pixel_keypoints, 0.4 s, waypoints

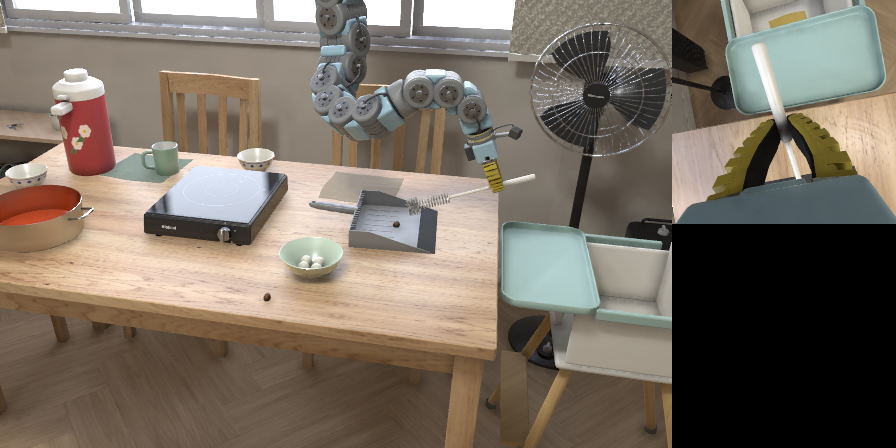R 406 -93 1649, 38 85 37, -16 45 -88, 10. Base. Camera 819, 0 -89 -46

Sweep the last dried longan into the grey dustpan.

R646377498659438496660443500 B500500500
